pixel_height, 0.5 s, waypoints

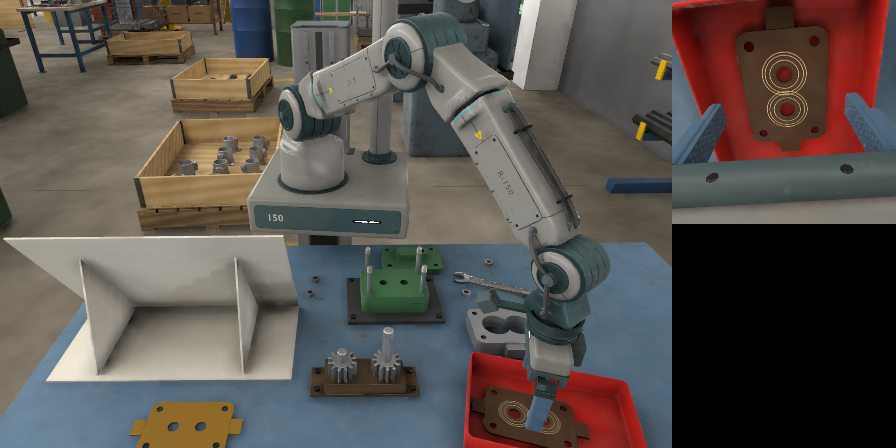R 285 568 473, 0 100 0, 30 0 96, 104. Base. Camera 635, -1 51 86, 100 1 0

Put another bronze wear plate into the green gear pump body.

R469361131500494500504 B500500500
